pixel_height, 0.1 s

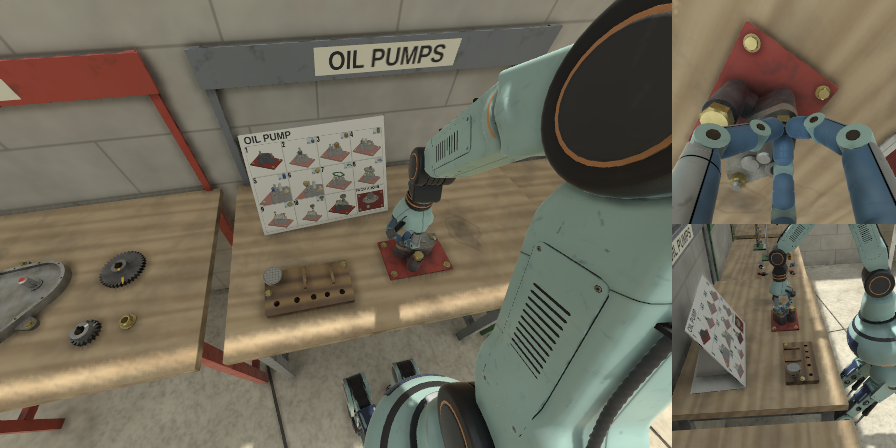R 186 550 371, 0 100 1, -26 0 97, 5, tips 0 -9 143, 9 6 144, -10 5 144. Base. Camera 633, 0 79 61, 100 0 0

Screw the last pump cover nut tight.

R402238081500508500507t500492503i505503502m496503502 B500500500
